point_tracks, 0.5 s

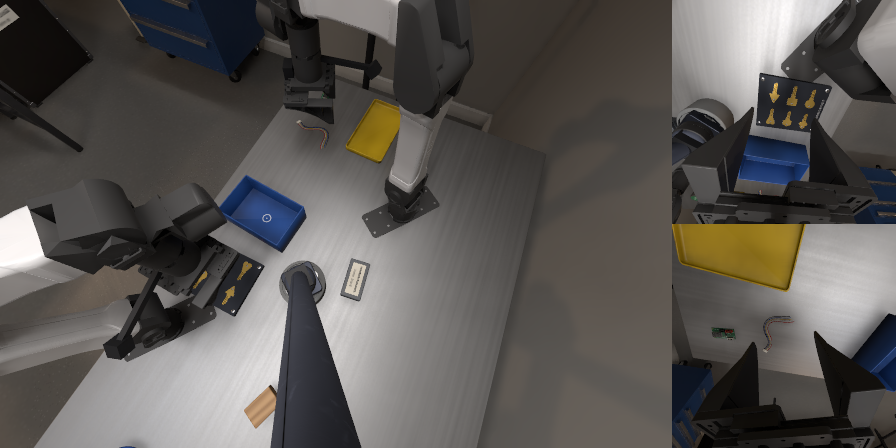R -10 -276 621, 2 35 94, -4 94 -35, 75. L -261 123 481, -1 36 93, -89 -43 16, 75. Camera 619, 0 -36 -93
0: (328.6, 58.6, 0.508)
1: (331.8, 90.9, 0.637)
2: (329.9, 122.2, 0.604)
10: (149.9, 279.9, 0.369)
11: (171.8, 278.5, 0.488)
12: (213.5, 303.0, 0.473)

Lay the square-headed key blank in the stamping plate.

done
